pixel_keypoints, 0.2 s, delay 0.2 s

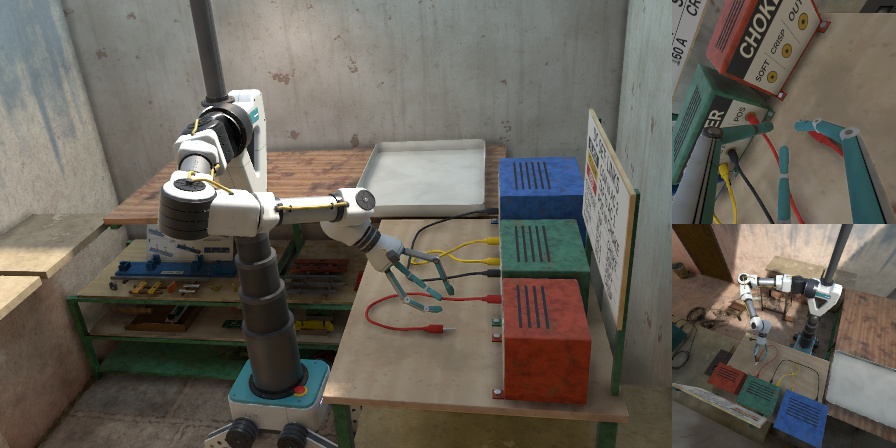R 237 167 1413, 77 62 16, -61 65 45, 38, tips 0 -25 199, 22 12 200, -22 13 199. Base. Camera 867, -11 -89 -43

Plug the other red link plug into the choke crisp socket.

R550587504599625504578649506t500500500i500500500m501500500 B500500500
